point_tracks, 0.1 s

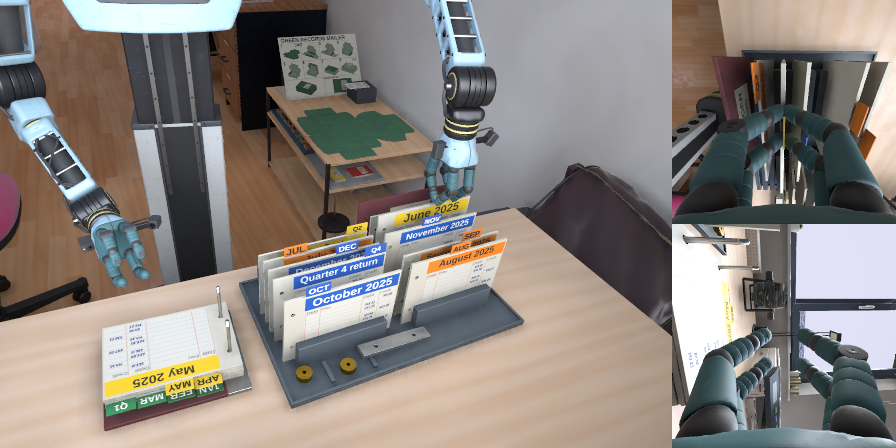R -336 70 800, 59 45 -67, 3 -85 -53, 25, tips 19 -21 131, 19 21 131, -19 21 131, -19 -21 131. L 214 -55 957, -6 81 59, 42 56 -72, 0, tips 19 6 130, 19 -6 131, -19 -6 130, -19 5 131. Base. Camera 1438, 6 -81 -59
0: (109.1, 232.0, 0.880)
1: (132.2, 276.7, 0.812)
2: (126.9, 254.5, 0.788)
3: (0.019, -0.021, 0.131)
4: (0.019, 0.021, 0.131)
5: (-0.019, 0.021, 0.131)
6: (-0.019, -0.021, 0.131)
10: (456.8, 139.3, 0.887)
11: (447.1, 197.5, 0.950)
12: (441.2, 192.3, 0.965)
13: (0.019, 0.006, 0.130)
14: (0.019, -0.006, 0.131)
15: (-0.019, -0.006, 0.130)
16: (-0.019, 0.005, 0.131)
base: (0.000, 0.000, 0.000)

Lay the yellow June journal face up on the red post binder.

0: (101.4, 227.9, 0.846)
1: (142.2, 261.4, 0.788)
2: (133.1, 238.0, 0.763)
4: (0.019, 0.022, 0.131)
10: (465.9, 98.6, 0.841)
11: (454.9, 162.6, 0.905)
12: (448.6, 157.7, 0.919)
13: (0.019, -0.018, 0.115)
14: (0.019, 0.029, 0.104)
15: (-0.019, 0.028, 0.104)
16: (-0.019, -0.030, 0.102)
